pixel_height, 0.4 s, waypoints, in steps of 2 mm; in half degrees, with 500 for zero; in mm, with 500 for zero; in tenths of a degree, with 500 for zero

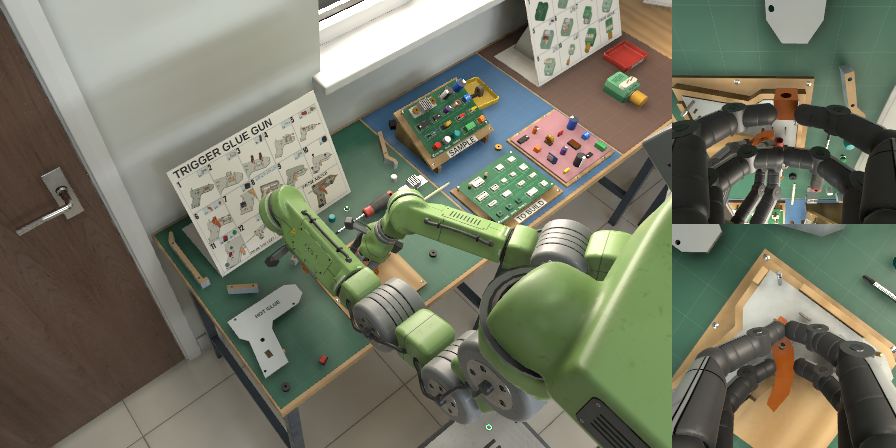R 45 1198 754, -39 91 11, 25 -1 97, 0, tips 19 -5 146, 18 8 146, -18 15 146, -18 -14 146. L -57 1151 724, 19 97 15, -60 0 80, 12, tips 19 15 131, 18 -13 132, -18 -6 128, -18 6 128. Base. Camera 2009, 0 81 58, 100 0 0

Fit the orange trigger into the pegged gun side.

R356260402500499501500t500502499i500497499m500496498r500504498 L313260429500500500488t500495497i500509495m500503499r500497498 B500500500
